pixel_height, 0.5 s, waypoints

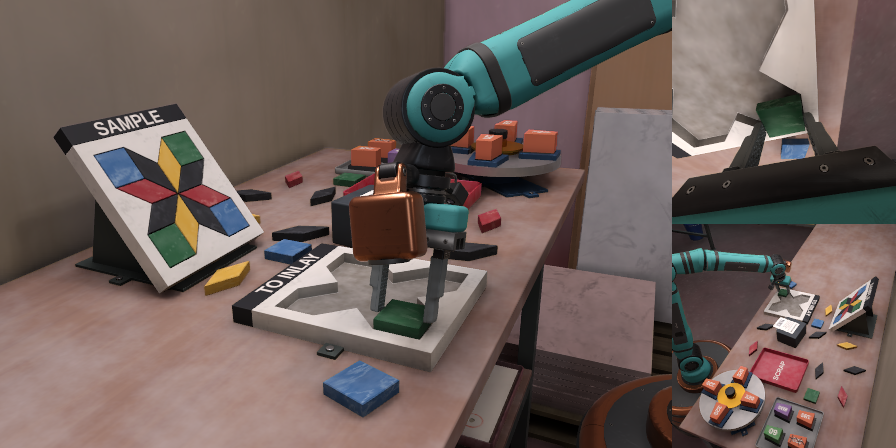R 69 320 612, -14 96 -26, 88 0 -47, 54. Camera 367, -1 34 94, 100 3 0

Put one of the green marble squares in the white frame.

R404310040500500500490
